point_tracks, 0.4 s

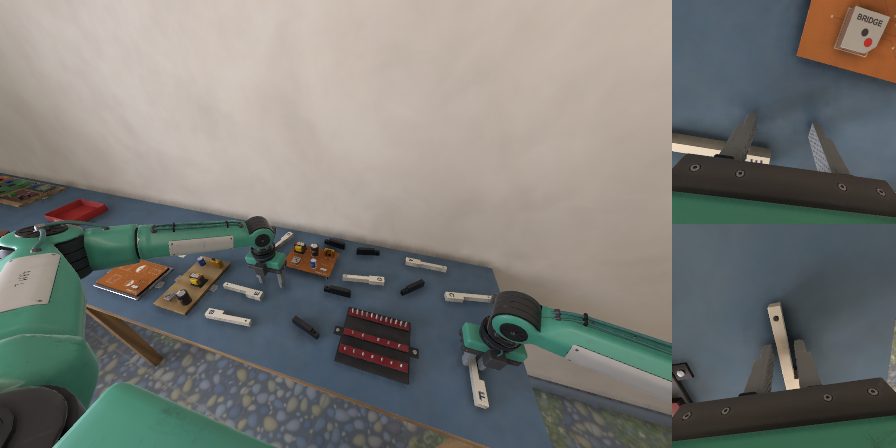R 339 338 550, 0 79 61, 96 18 -23, 25. L -212 189 743, 0 80 60, 97 15 -20, 61. Base. Camera 624, 0 -79 -61
0: (494.4, 337.3, 0.477)
1: (463.2, 357.8, 0.555)
2: (483.1, 363.6, 0.545)
10: (264.1, 254.2, 0.671)
11: (282.3, 282.5, 0.735)
12: (260.0, 277.6, 0.751)
base: (0.000, 0.000, 0.000)

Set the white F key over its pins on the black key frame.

0: (493.5, 338.1, 0.479)
1: (468.0, 360.1, 0.555)
2: (477.1, 362.8, 0.550)
10: (264.3, 255.4, 0.673)
11: (276.9, 282.2, 0.741)
12: (265.5, 279.6, 0.750)
